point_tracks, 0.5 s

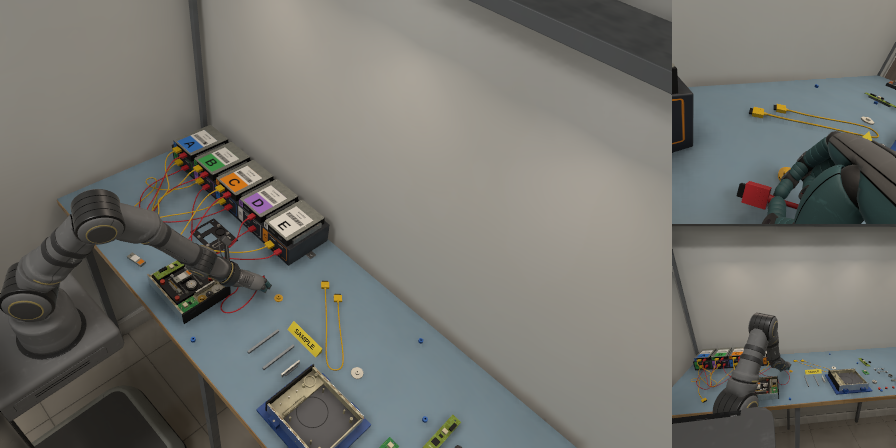R -206 168 1448, 10 30 95, 93 31 -20, 0, tips 15 30 91, 16 42 92, 6 38 54. Base. Camera 1203, 10 -69 -72
0: (248.5, 275.2, 1.334)
1: (256.5, 283.2, 1.450)
2: (263.1, 285.6, 1.446)
3: (0.015, 0.030, 0.091)
4: (0.016, 0.042, 0.092)
5: (0.006, 0.038, 0.054)
base: (0.000, 0.000, 0.000)

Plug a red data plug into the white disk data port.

0: (256.1, 244.9, 1.358)
1: (266.3, 253.8, 1.474)
2: (272.5, 256.6, 1.469)
3: (0.015, 0.035, 0.089)
4: (0.017, 0.037, 0.089)
5: (0.006, 0.038, 0.055)
